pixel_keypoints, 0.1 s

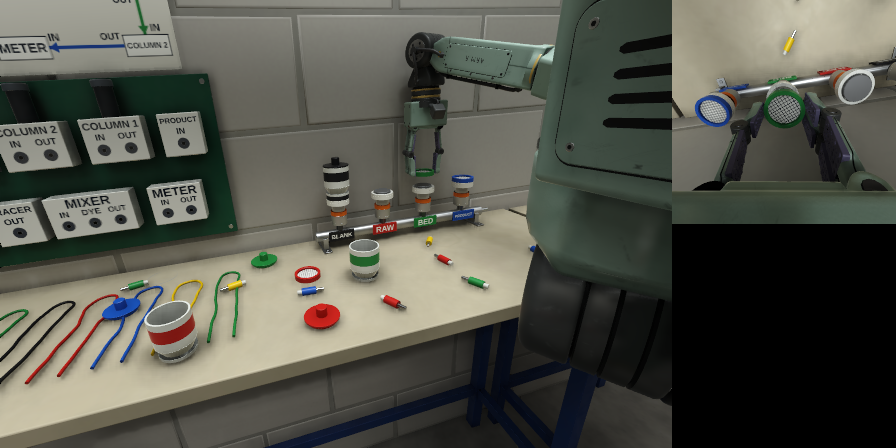R 211 -138 746, 7 93 35, -99 10 -6, 50. Base. Camera 316, -7 -93 -35

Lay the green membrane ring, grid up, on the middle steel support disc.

R587339503599415503574418504 B500500500
